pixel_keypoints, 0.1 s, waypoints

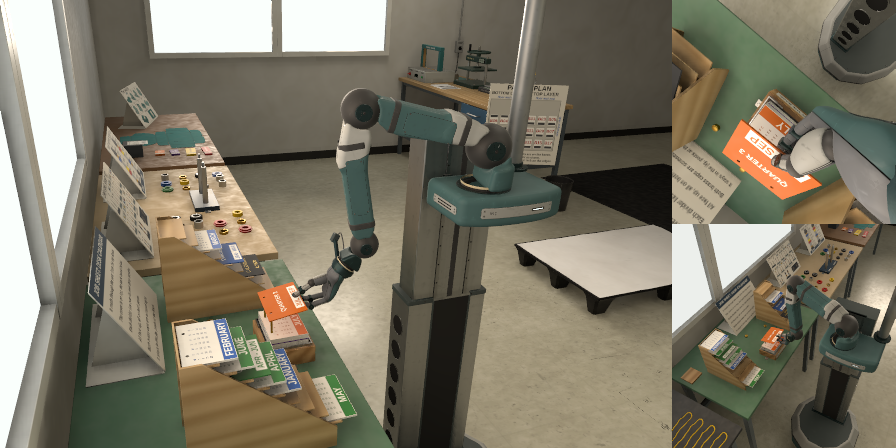R -105 198 1527, -96 28 -11, 18 84 52, 0, tips 15 40 124, 20 53 124, 4 53 125. Base. Camera 1750, 2 -92 -38

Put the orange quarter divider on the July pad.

R503588501460602500462610500t501517493i500490496m500495497 B501500500
